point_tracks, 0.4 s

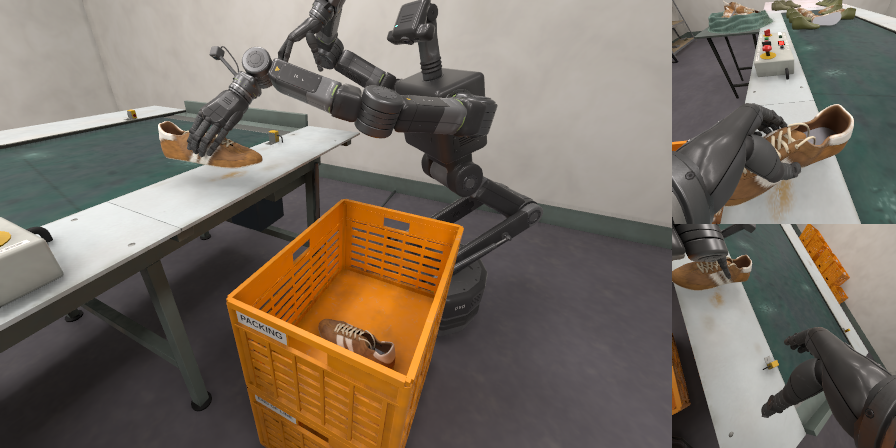R -107 -492 966, 0 86 50, -98 10 -17, 96, tips 15 -12 123, 21 106 124, 4 106 125, -13 107 122, -28 104 102. L -324 -205 757, -52 65 55, 27 -49 83, 63, tips 16 -11 125, 21 -88 127, 4 -90 125, -13 -92 121, -28 -90 109. Camera 1113, 0 -86 -51
0: (298.8, 21.2, 0.906)
1: (319.1, 66.6, 0.976)
2: (282.3, 66.9, 0.956)
3: (0.015, -0.012, 0.123)
4: (0.021, 0.106, 0.124)
5: (0.004, 0.106, 0.125)
6: (-0.013, 0.107, 0.122)
7: (-0.028, 0.104, 0.102)
10: (218.8, 97.4, 0.691)
11: (213.6, 135.8, 0.791)
12: (192.5, 144.7, 0.722)
13: (0.016, -0.011, 0.125)
14: (0.021, -0.088, 0.127)
15: (0.004, -0.090, 0.125)
16: (-0.013, -0.092, 0.121)
17: (-0.028, -0.090, 0.109)

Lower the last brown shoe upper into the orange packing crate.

0: (298.8, 21.2, 0.905)
1: (319.2, 66.6, 0.976)
2: (282.3, 66.9, 0.956)
10: (239.4, 96.8, 0.678)
11: (235.4, 135.4, 0.781)
12: (215.1, 142.2, 0.729)
13: (0.013, -0.034, 0.121)
14: (0.021, -0.086, 0.128)
15: (0.005, -0.076, 0.124)
16: (-0.012, -0.087, 0.121)
17: (-0.029, -0.090, 0.109)
